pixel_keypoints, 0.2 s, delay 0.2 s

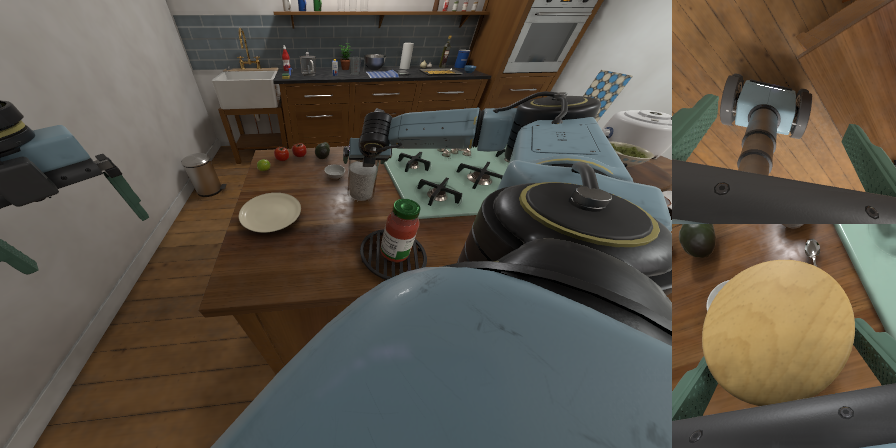R 92 -208 729, -1 2 100, 100 1 1, 110. L -328 13 296, 0 72 69, 63 -53 56, 110. Camera 498, 0 -72 -69

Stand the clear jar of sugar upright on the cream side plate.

R532386523507405519546405520 L157383499
